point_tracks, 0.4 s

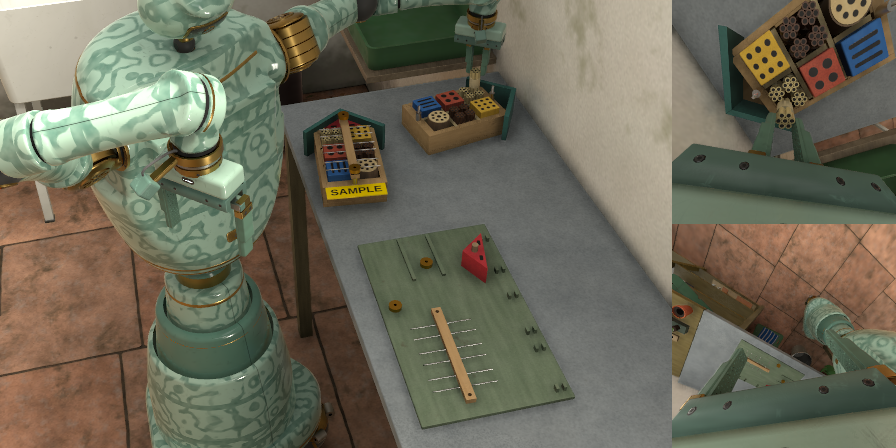R -174 10 1200, 2 74 67, -87 -32 37, 110. L 338 -375 2112, 2 74 67, -93 -24 29, 24. Base. Camera 1262, -2 -74 -67
0: (196.8, 161.0, 1.119)
1: (247.3, 245.7, 1.176)
2: (169.2, 215.2, 1.224)
10: (480.1, 22.5, 2.032)
11: (466.7, 65.6, 2.119)
12: (484.5, 68.9, 2.106)
base: (0.000, 0.000, 0.000)

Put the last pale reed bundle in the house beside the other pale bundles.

0: (196.8, 161.2, 1.119)
1: (247.3, 245.9, 1.176)
2: (169.2, 215.4, 1.224)
10: (479.9, 26.2, 2.038)
11: (467.3, 69.1, 2.124)
12: (483.5, 72.2, 2.113)
